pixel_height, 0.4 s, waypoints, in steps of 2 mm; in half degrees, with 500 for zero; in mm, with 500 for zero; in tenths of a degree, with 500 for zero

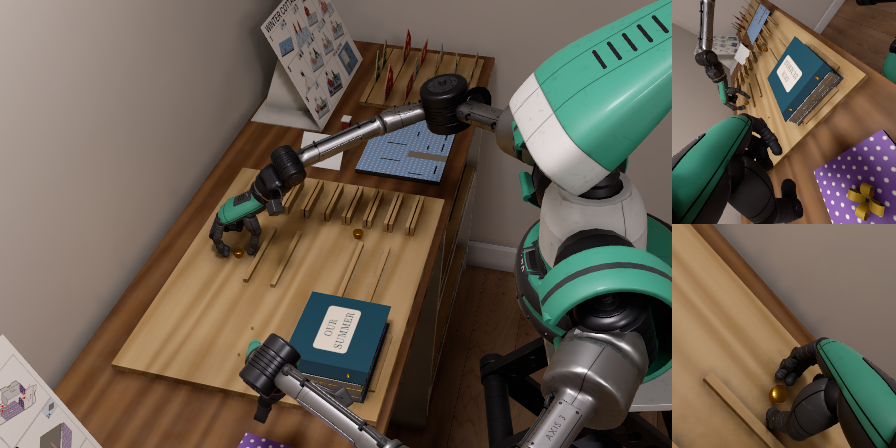R -195 1091 1379, -1 100 1, -100 -1 2, 34, tips 15 22 125, 23 71 125, 6 72 126, -10 40 66, -22 39 59. L -98 984 880, -30 95 8, -26 0 -97, 18, tips 17 -23 107, 17 -70 108, 6 -44 74, -10 -40 66, -21 -39 59. Base. Camera 1923, 0 60 80, 100 0 0

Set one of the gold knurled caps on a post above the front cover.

R237249415500500500492t500506500i500497501m500495500r500500500l500500499 L267399470500500500499t500500500i501500500m500500500r500500499l500500499 B500500500
